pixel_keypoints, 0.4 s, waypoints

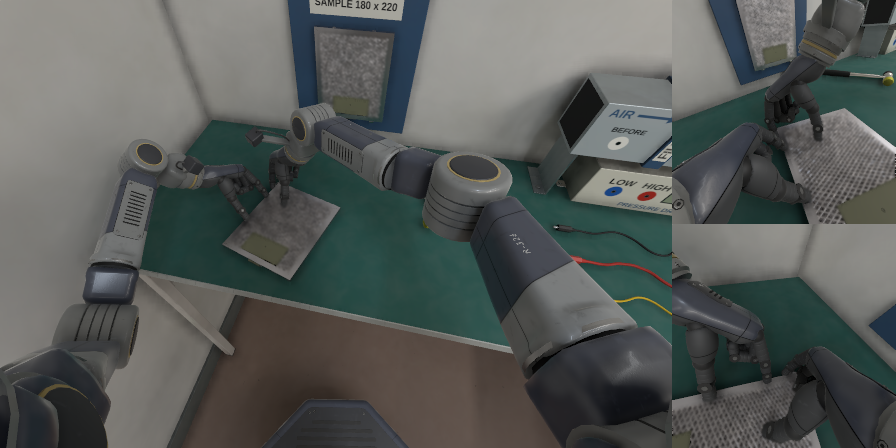R -143 -80 739, -20 81 55, -42 -58 70, 50, tips 15 -1 124, 17 85 127, 6 43 74, -10 40 66, -21 39 60. L -200 -51 719, 45 70 56, -47 72 -51, 44, tips 26 -7 127, 20 -86 129, 6 -44 63, -10 -42 56, -22 -41 51. Base. Head 1 53. Camera 562, 0 -61 -80

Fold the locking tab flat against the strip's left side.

R452384503453465499444442506t500500500i496507499m500500500r500500500l500500500 L386418523411487526423467516t490490500i496512500m500500500r500500500l501501501 B500500500 E501500
